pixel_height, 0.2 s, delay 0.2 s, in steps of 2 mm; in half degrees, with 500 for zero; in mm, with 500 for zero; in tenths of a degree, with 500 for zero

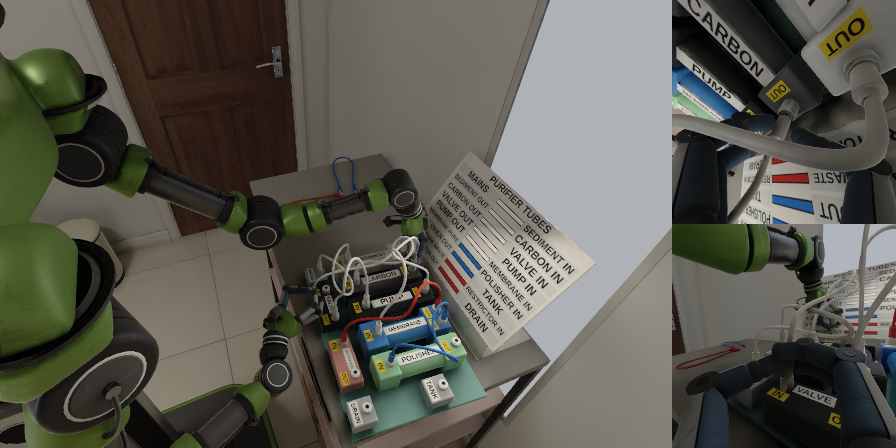R -52 792 582, 61 -24 75, 77 -5 -64, 0, tips 0 -7 125, 12 -2 125, -12 13 131. L 226 802 677, 13 88 -45, 56 31 77, 12, tips 0 15 128, 12 -17 130, -12 -10 129. Base. Camera 1757, 1 70 72, 100 -1 0

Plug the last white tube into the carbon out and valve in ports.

R312286482t500518486i500493495m500477486 L414256485531499503511t500505501i500497500m500491502 B500500500
